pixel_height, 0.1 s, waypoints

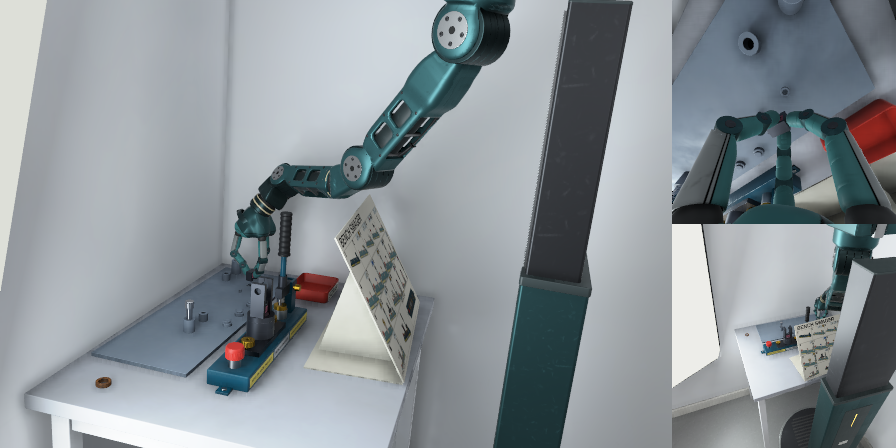R -166 505 1435, 0 100 0, 100 0 2, 12, tips 0 -15 152, 10 6 151, -14 8 151. Base. Camera 563, 2 25 97, 100 -8 0

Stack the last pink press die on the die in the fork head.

R253259101501500500488t500515492i484490490m518488488 B500500500
